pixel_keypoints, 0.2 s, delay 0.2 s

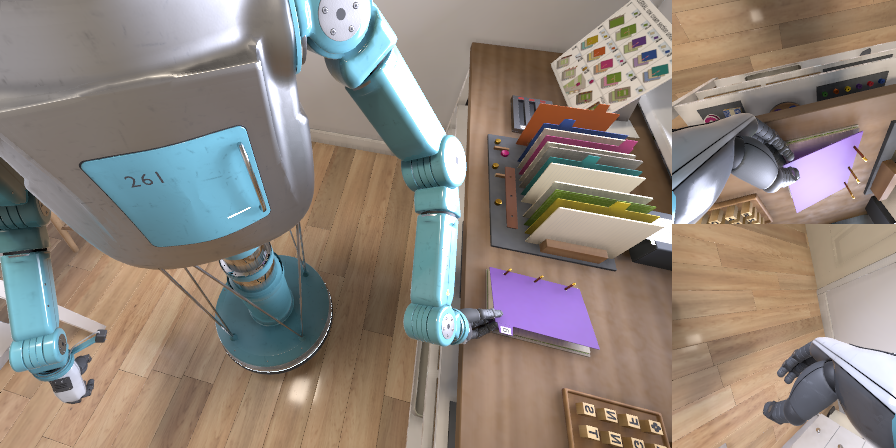R -617 367 770, -37 12 92, 8 99 -10, 40, tips 15 19 125, 21 74 125, 4 75 126. L 336 200 665, 96 -15 24, 7 -68 -73, 11, tips 15 -34 124, 21 -60 125, 4 -60 125. Base. Camera 1464, 0 -55 -84

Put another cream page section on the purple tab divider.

R231745500252698501252740500t500499500i500500501m500500500 L590652495643626491636638499t500500500i500500500m500500500
